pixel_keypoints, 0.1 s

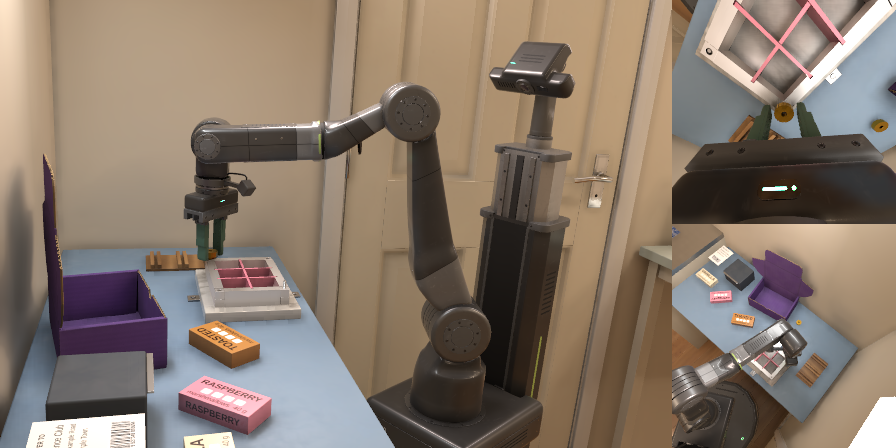R -248 54 1330, -7 96 26, -48 19 -86, 36. Base. Camera 487, 7 -96 -26

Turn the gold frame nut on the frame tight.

R376451500377537489372541512 B500500500
